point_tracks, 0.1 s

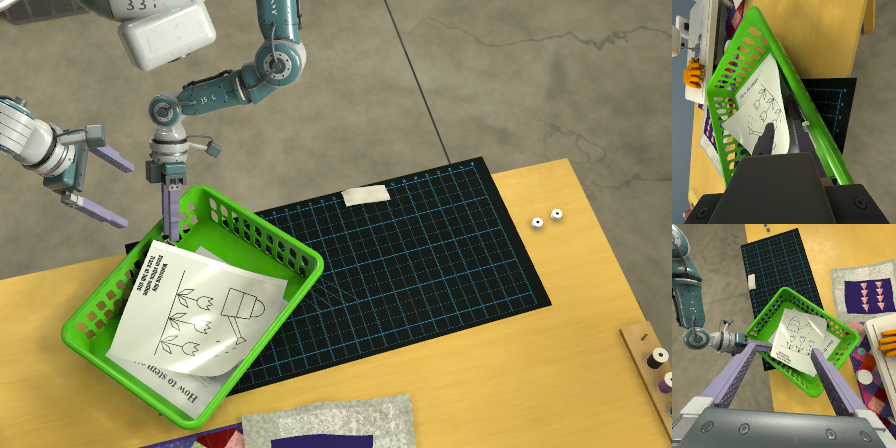R -321 -45 1278, 44 34 83, -2 93 -37, 80. L -306 13 1582, -4 95 31, -45 -29 84, 28. Camera 2233, 2 -51 -86
0: (64.5, 160.5, 1.179)
1: (124.5, 162.7, 1.297)
2: (117.0, 223.8, 1.260)
10: (168.8, 167.3, 1.545)
11: (166.4, 226.3, 1.602)
12: (173.7, 234.1, 1.562)

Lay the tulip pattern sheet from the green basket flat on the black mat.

0: (64.3, 160.6, 1.179)
1: (124.3, 162.8, 1.297)
2: (116.8, 223.9, 1.260)
10: (164.1, 173.8, 1.543)
11: (161.8, 232.6, 1.601)
12: (169.0, 240.5, 1.561)
